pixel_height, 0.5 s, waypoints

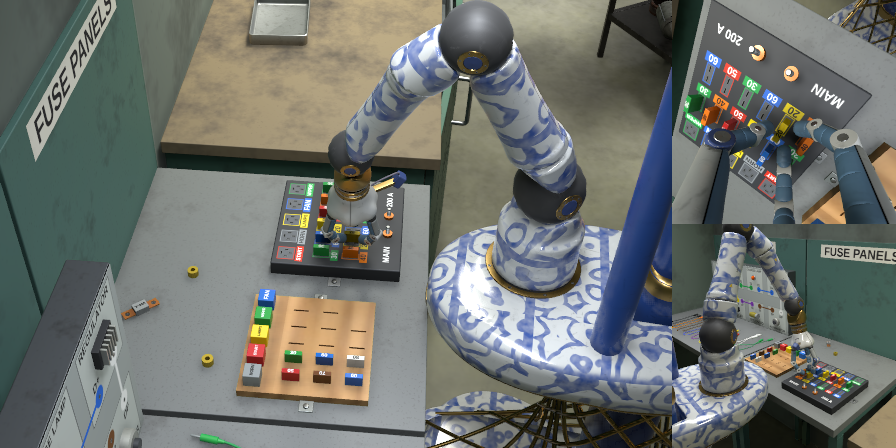R 44 1146 1230, 4 96 29, -9 30 -95, 27, tips 0 -22 147, 18 11 147, -18 11 146. Base. Camera 1212, 1 68 74, 100 -1 0

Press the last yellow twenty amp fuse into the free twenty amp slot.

R351231061467499503501t500500500i500500500m501500500 B500500500
